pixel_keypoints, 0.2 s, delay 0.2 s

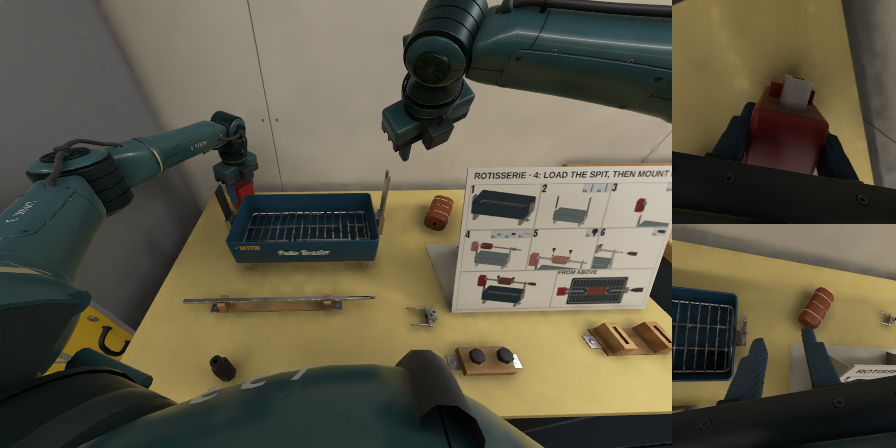R 142 -136 433, 19 19 96, 90 -43 -9, 35. L -278 -87 722, -13 67 74, 50 -60 63, 52. Base. Head 18 44. Camera 500, 0 -72 -70

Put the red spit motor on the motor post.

R590317498 L369363377396423379371431406 B500500500 E500500
